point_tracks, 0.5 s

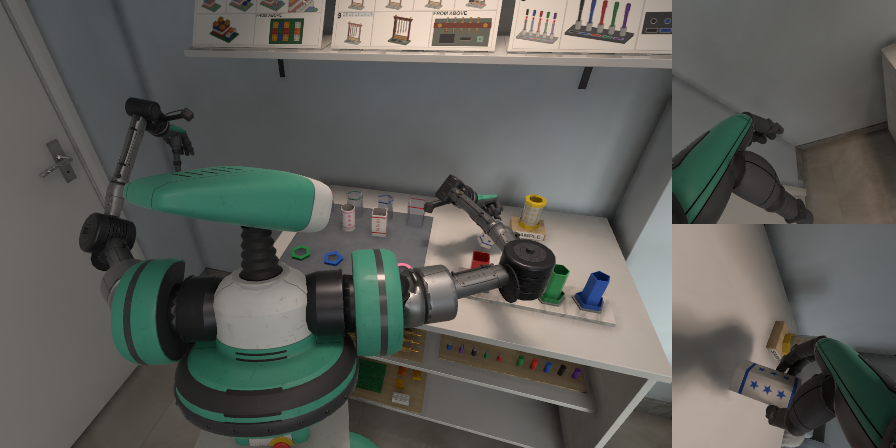R 470 13 1119, 60 79 13, 52 -51 69, 39, tips 15 19 124, 23 74 125, 6 72 125, -10 42 56, -22 42 51. L -466 -196 1150, 5 81 59, 1 59 -81, 96, tips 15 12 123, 21 -106 124, 4 -106 125, -13 -107 122, -28 -104 102. Base. Camera 784, -5 -81 -59
0: (470.0, 195.1, 1.104)
1: (489.9, 232.4, 1.099)
2: (494.6, 222.3, 1.139)
3: (0.015, 0.019, 0.124)
4: (0.023, 0.074, 0.125)
5: (0.006, 0.072, 0.125)
6: (-0.010, 0.042, 0.056)
7: (-0.022, 0.042, 0.051)
10: (171.2, 121.3, 1.079)
11: (176.9, 168.0, 1.103)
12: (189.0, 150.9, 1.197)
13: (0.015, 0.012, 0.123)
14: (0.021, -0.106, 0.124)
15: (0.004, -0.106, 0.125)
16: (-0.013, -0.107, 0.122)
17: (-0.028, -0.104, 0.102)
base: (0.000, 0.000, 0.000)

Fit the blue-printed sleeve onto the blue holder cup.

0: (460.2, 199.2, 1.137)
1: (489.7, 228.9, 1.109)
2: (493.6, 221.4, 1.138)
3: (0.016, 0.033, 0.121)
4: (0.023, 0.066, 0.124)
5: (0.006, 0.066, 0.123)
6: (-0.011, 0.042, 0.057)
10: (171.2, 121.3, 1.079)
11: (176.9, 168.0, 1.103)
12: (188.9, 150.9, 1.197)
